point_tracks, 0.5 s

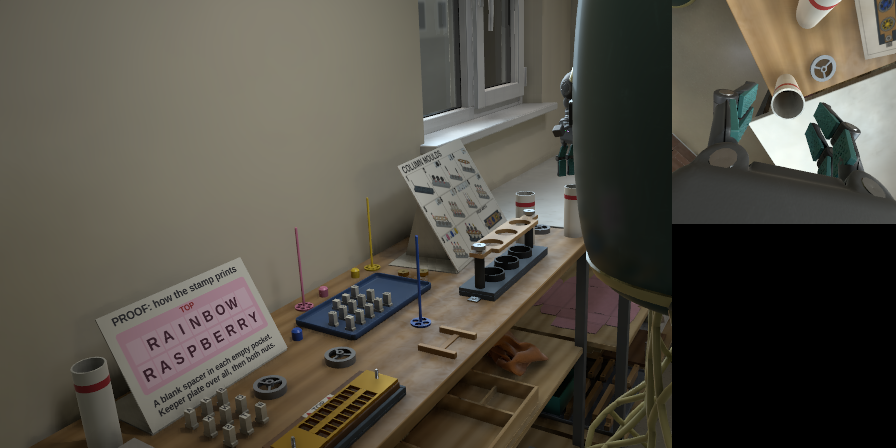R 649 -137 1679, 8 96 28, -24 -25 94, 74. Camera 558, -8 -96 -27
0: (576.1, 127.9, 1.645)
1: (585.7, 175.4, 1.634)
2: (564.7, 169.4, 1.723)

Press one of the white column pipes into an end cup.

0: (574.0, 137.1, 1.652)
1: (584.8, 184.7, 1.637)
2: (562.1, 177.8, 1.733)
